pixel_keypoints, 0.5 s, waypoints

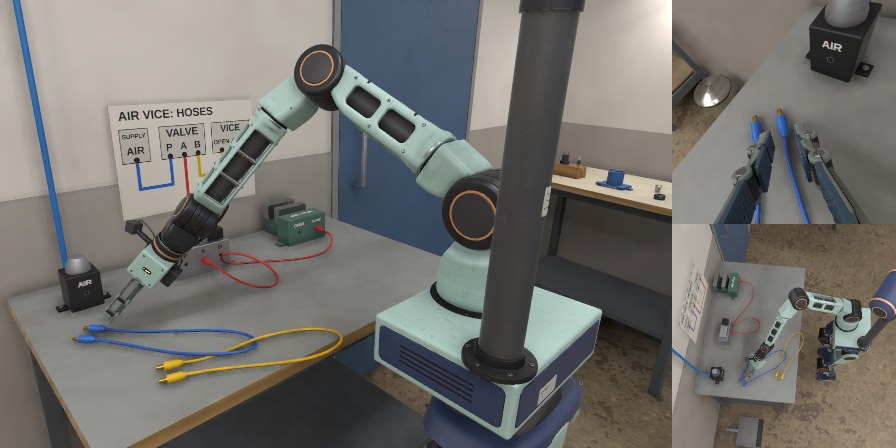R -456 176 967, -68 68 27, 4 -32 95, 28. Base. Camera 540, 1 -95 -32

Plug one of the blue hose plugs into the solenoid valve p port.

R299589509261654510274637509 B500500500
